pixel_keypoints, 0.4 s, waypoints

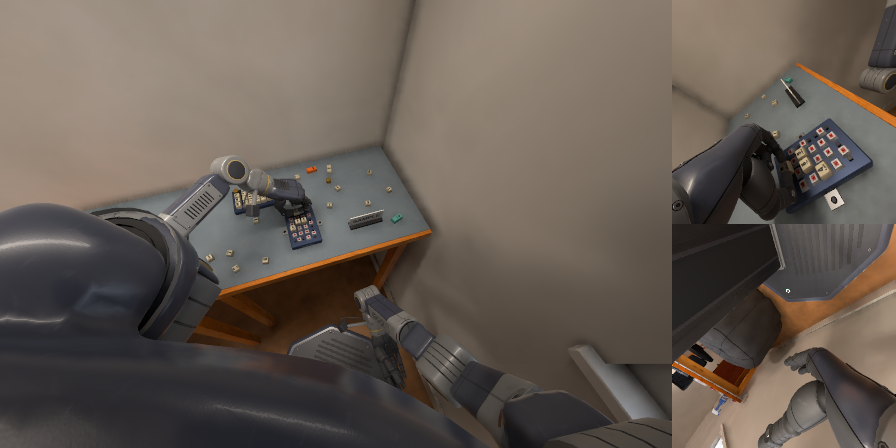R 167 445 645, 34 63 -70, 12 71 70, 96, tips 15 -12 123, 21 106 124, 4 106 125, -13 107 122, -28 104 102. L -121 -38 719, 6 50 86, -95 28 -10, 6, tips 18 -31 107, 18 -59 109, 7 -44 66, -10 -41 59, -21 -41 54. Base. Camera 1438, 0 -52 -86

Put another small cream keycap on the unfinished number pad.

R539673500 L457446506463484506468482505t500499498i500505498m500500500r500500500l500500500 B500500500
